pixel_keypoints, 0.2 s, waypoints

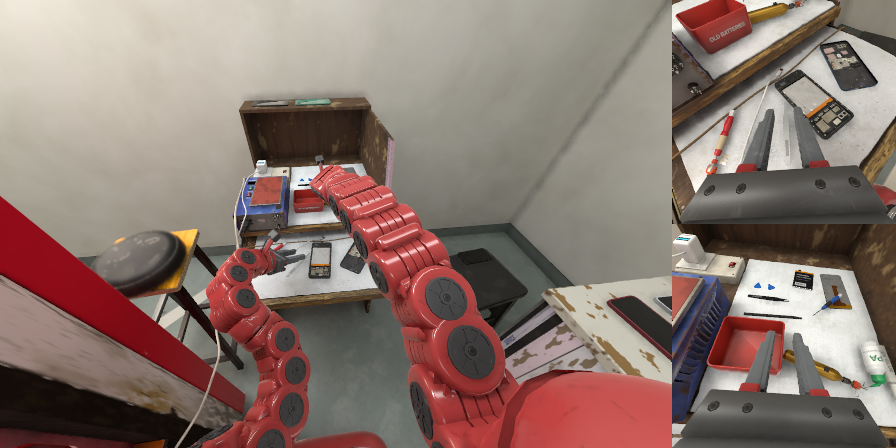R -54 -141 879, -10 -10 99, 99 -8 9, 26. L -129 102 747, 44 -1 90, 83 38 -41, 28. Camera 634, 0 -74 -68

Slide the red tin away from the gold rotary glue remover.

R487455531481457527491455526 L436553502466549501455540501
